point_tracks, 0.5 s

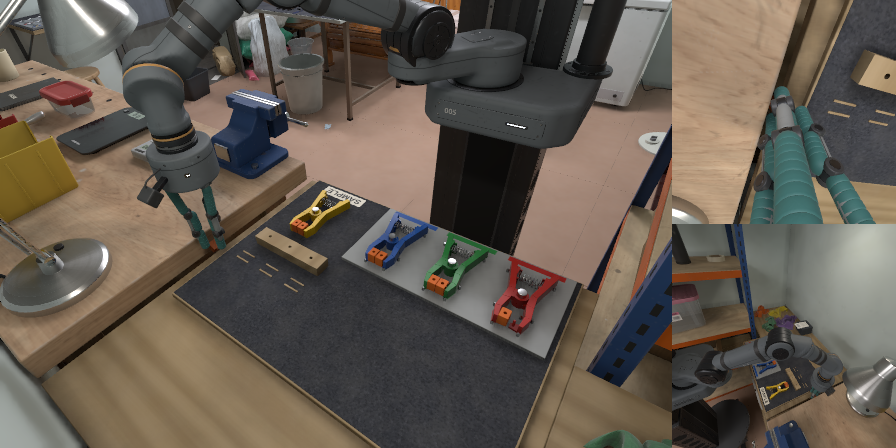R -228 27 757, 9 77 64, 92 -31 24, 21. Base. Camera 529, -7 -76 -65
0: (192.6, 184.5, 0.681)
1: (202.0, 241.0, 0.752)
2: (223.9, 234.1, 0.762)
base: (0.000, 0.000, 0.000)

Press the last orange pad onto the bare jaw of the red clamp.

0: (201.2, 176.0, 0.643)
1: (213.7, 235.2, 0.716)
2: (229.8, 230.1, 0.723)
